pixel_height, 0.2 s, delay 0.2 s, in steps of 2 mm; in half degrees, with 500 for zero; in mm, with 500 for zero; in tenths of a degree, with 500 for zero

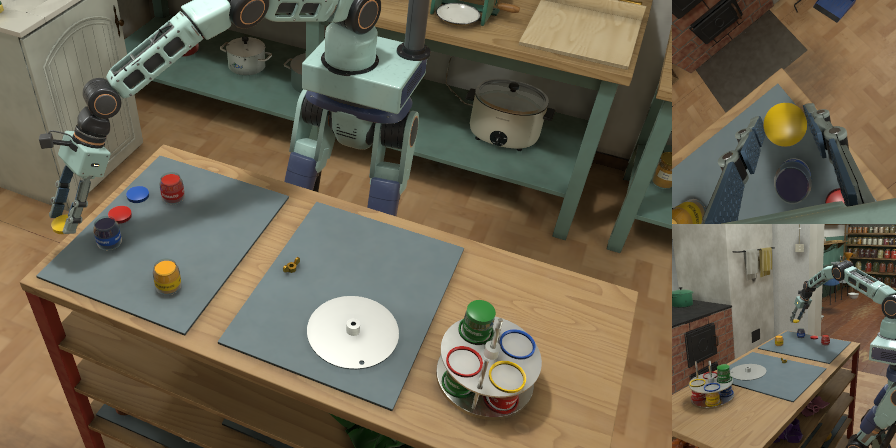R -554 1076 1167, -37 87 -33, -66 1 75, 53. Base. Camera 1999, 2 68 73, 100 -3 0

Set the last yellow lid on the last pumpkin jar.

R064216462500500500487 B500538500
